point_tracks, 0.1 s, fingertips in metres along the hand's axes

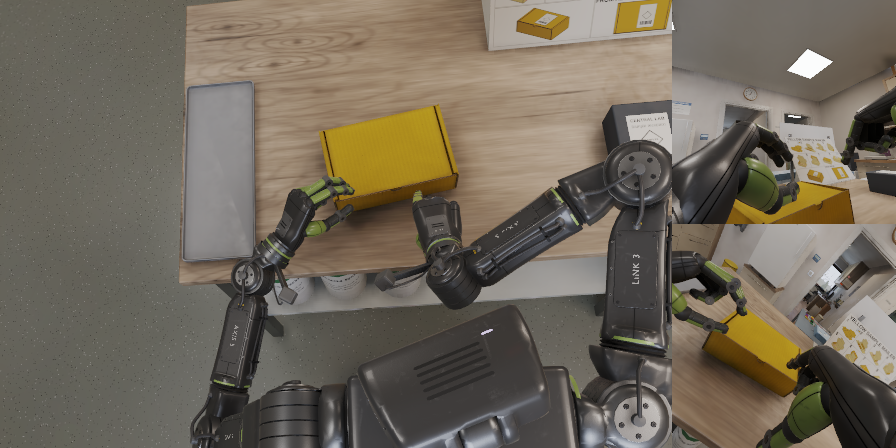R 157 2 1238, 7 9 99, -16 -98 10, 70, tips 15 -12 123, 15 104 124, 6 43 75, -10 40 66, -21 39 60. L 18 -44 1266, 88 -34 34, 8 80 59, 26, tips 15 -26 124, 23 -67 125, 6 -67 125, -10 -40 66, -21 -39 60. Base. Camera 2179, -10 -32 -94
0: (427.4, 218.0, 1.119)
1: (427.7, 249.3, 1.233)
2: (418.8, 199.5, 1.242)
3 thumb: (0.015, -0.012, 0.123)
4 index: (0.015, 0.104, 0.124)
5 middle: (0.006, 0.043, 0.075)
6 ring: (-0.010, 0.040, 0.066)
7 little: (-0.021, 0.039, 0.060)
10: (285.6, 221.1, 1.225)
11: (345.9, 209.1, 1.280)
12: (344.1, 188.2, 1.252)
13 thumb: (0.015, -0.026, 0.124)
14 index: (0.023, -0.067, 0.125)
15 middle: (0.006, -0.067, 0.125)
16 ring: (-0.010, -0.040, 0.066)
17 little: (-0.021, -0.039, 0.060)
base: (0.000, 0.000, 0.000)

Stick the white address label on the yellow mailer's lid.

0: (445.4, 208.4, 1.121)
1: (443.2, 235.9, 1.236)
2: (435.8, 195.4, 1.243)
3 thumb: (0.015, -0.001, 0.124)
4 index: (0.015, 0.092, 0.125)
10: (283.7, 215.6, 1.222)
11: (342.8, 203.7, 1.280)
12: (342.4, 186.5, 1.257)
13 thumb: (0.015, -0.030, 0.124)
14 index: (0.024, -0.062, 0.125)
15 middle: (0.006, -0.063, 0.125)
